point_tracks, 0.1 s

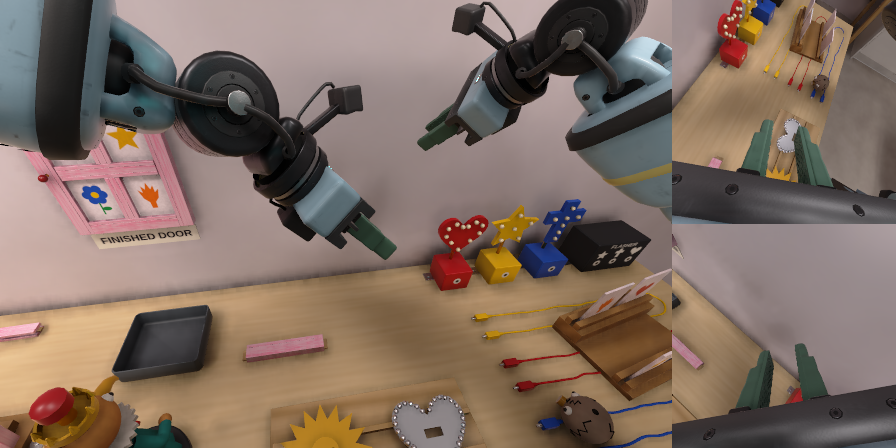R 147 -139 458, -41 21 89, 48 -78 41, 25. L 47 18 346, 65 51 57, 36 45 -82, 25. Base. Camera 1356, 0 -79 -61
0: (500.6, 84.6, 0.351)
1: (425.1, 143.1, 0.448)
2: (435.4, 124.0, 0.467)
10: (302.5, 178.0, 0.278)
11: (385.1, 248.7, 0.328)
12: (367.0, 229.8, 0.365)
base: (0.000, 0.000, 0.000)

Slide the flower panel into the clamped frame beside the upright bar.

0: (501.1, 84.7, 0.351)
1: (425.5, 143.1, 0.448)
2: (435.7, 124.0, 0.467)
10: (303.5, 178.0, 0.278)
11: (385.9, 248.8, 0.328)
12: (367.7, 229.8, 0.364)
base: (0.007, -0.036, -0.012)
